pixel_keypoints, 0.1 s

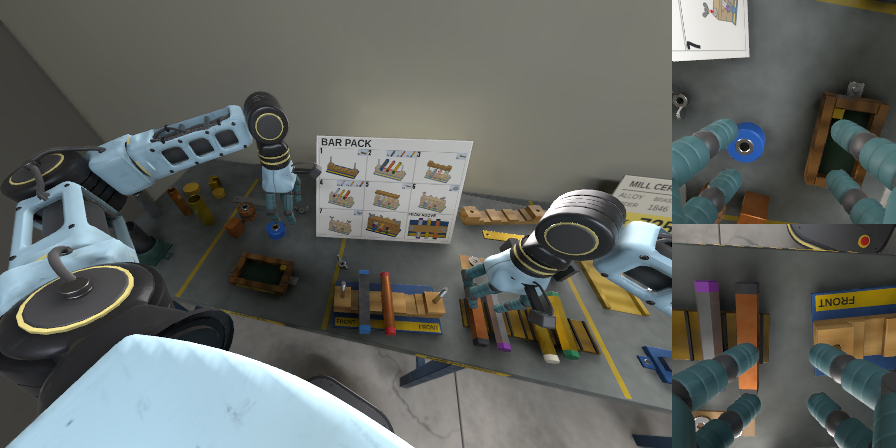R 293 142 441, -1 64 77, -99 -12 9, 30, tips 19 -23 131, 19 23 131, -19 24 131, -19 -24 131. L -120 -39 553, 0 64 76, -6 76 -64, 57, tips 19 37 131, 19 -36 131, -19 -37 131, -19 37 131. Base. Head 29 50. Camera 579, 0 -65 -76

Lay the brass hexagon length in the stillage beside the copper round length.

R734573475700621477669612483t500499500i500499500m500500500r500500500 L441414500448494496454458504i500499500m500499500r500501500 B500500500
